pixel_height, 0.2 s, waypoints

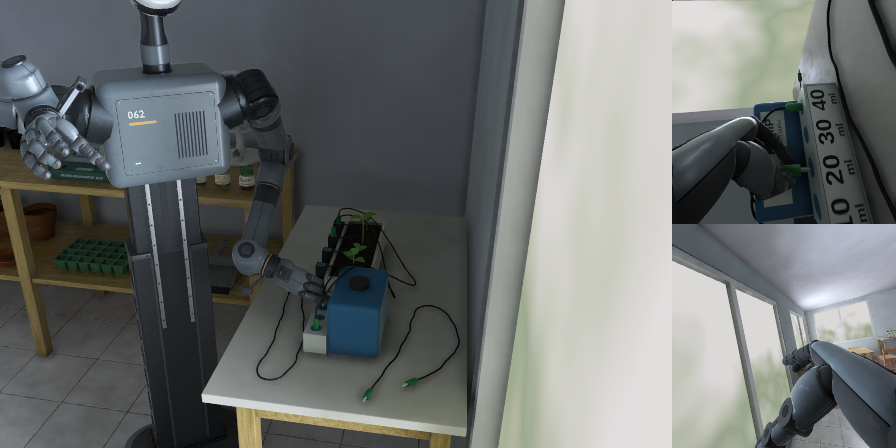R -406 361 992, 76 47 -45, -24 -44 -87, 96, tips 17 -13 122, 29 106 123, 6 107 125, -18 107 121. L -31 902 1465, 77 55 32, -49 19 85, 1, tips 17 -34 124, 24 -58 124, 6 -45 63, -14 -43 56. Base. Camera 997, 0 43 90, 100 -1 0

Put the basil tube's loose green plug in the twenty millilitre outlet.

L320295092500500500499t502492498i499508497m500500500r500500500 B500500500
